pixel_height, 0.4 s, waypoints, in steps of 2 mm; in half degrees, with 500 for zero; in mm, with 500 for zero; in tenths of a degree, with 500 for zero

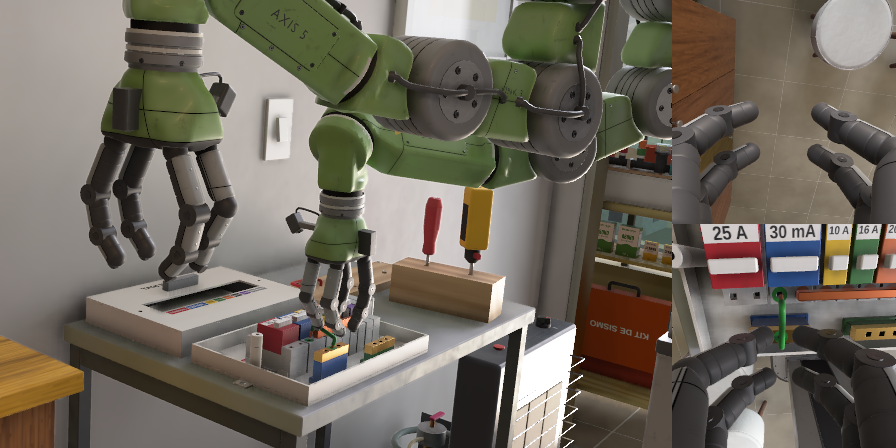R 31 384 1177, 3 100 4, 59 -5 80, 13, tips 19 -15 146, 18 14 147, -18 14 147, -18 -14 147. L -131 188 718, 0 100 0, 87 0 -50, 39, tips 18 28 146, 18 -27 146, -18 -27 146, -18 28 147. Base. Camera 1313, 2 21 98, 100 -8 0

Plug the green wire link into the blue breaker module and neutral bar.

R335319465500500500488t500506500i500493500m500491500r500507500 L156252562500500500499t500500500i500500500m500500500r500500500 B500500500
